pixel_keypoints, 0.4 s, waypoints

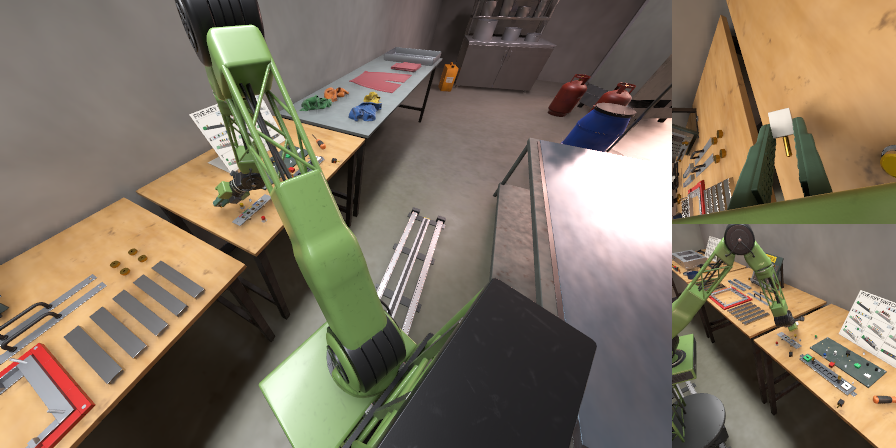R -492 -79 932, -78 43 46, 50 -1 87, 21. Base. Camera 676, 0 -68 -74

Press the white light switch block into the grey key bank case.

R396444507374471482380474469 B500500500
